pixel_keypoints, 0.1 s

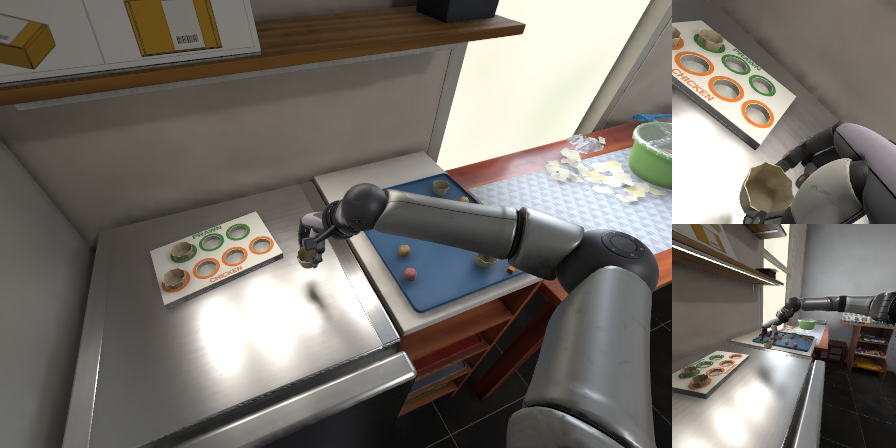R -55 56 627, -22 78 59, -51 -60 61, 25, tips 13 10 104, 13 60 105, 5 36 59, -8 35 52. Base. Camera 562, 0 -71 -71

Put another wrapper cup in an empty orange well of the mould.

R440464506436546513431532498t501504500i500497500m500500500r500500500 B500500500
